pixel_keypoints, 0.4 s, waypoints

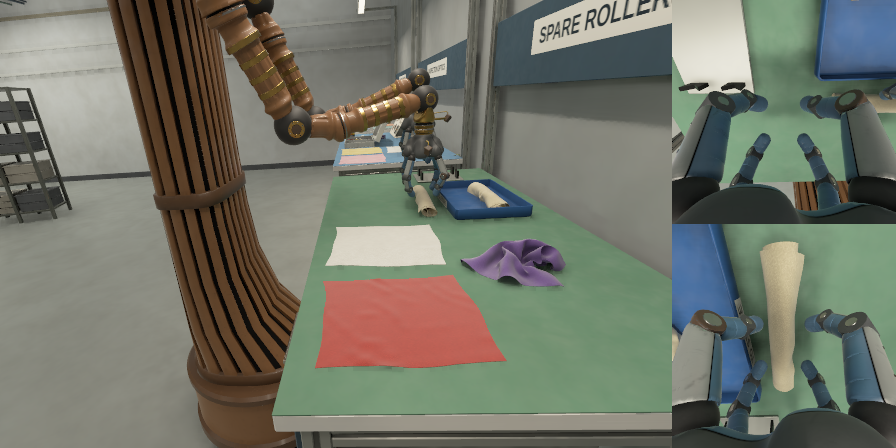R 291 -119 1163, 7 93 35, -62 -24 74, 86, tips 0 -53 178, 53 0 179, 0 53 179, -53 0 179. L 321 -258 1357, 7 94 34, 65 22 -73, 70, tips 0 45 179, 44 0 179, 0 -45 179, -44 0 179. Base. Camera 1186, -7 -94 -34

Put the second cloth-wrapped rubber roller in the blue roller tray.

R586406510599464507572454513i501500501m500500500r500500500 L581353500591402497570399503t500500500i500500500m500501500r501500500 B500500500
